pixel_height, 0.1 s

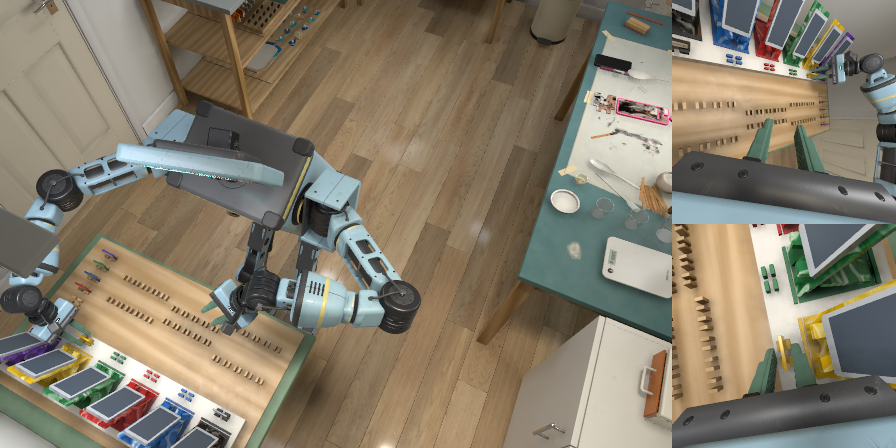R -735 1357 442, 38 91 -18, -44 1 -90, 22. L -324 1170 436, -72 69 -1, -56 -57 60, 30. Base. Camera 1417, -1 86 51, 100 1 0

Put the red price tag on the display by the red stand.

R078332083500500500500 L210314247500500500500 B500500500
